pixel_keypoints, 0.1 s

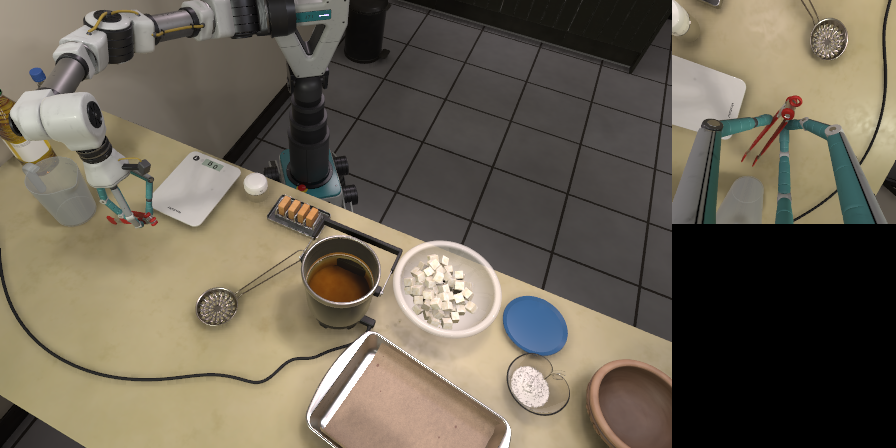R -437 -7 1070, 7 62 78, -59 66 -47, 10, tips 0 -26 199, 5 2 199, -3 2 200. Base. Camera 1040, 3 -57 -82

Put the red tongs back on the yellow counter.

R303474520326514524313530521t500512498i484492493m517490492 B500500500
